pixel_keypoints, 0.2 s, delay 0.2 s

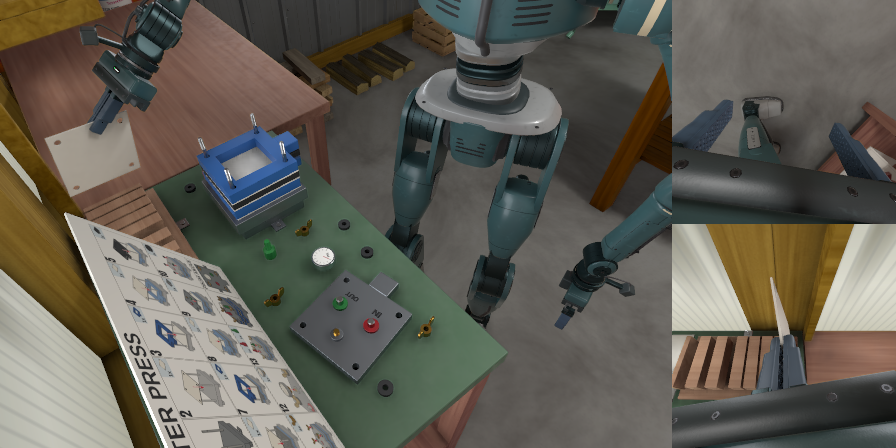R -431 -178 800, -61 78 16, -69 -62 37, 2. L 594 212 1135, 7 65 76, -60 63 -48, 110. Camera 1533, -7 -65 -75

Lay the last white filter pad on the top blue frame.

R320252517279332496273323488 L747584500
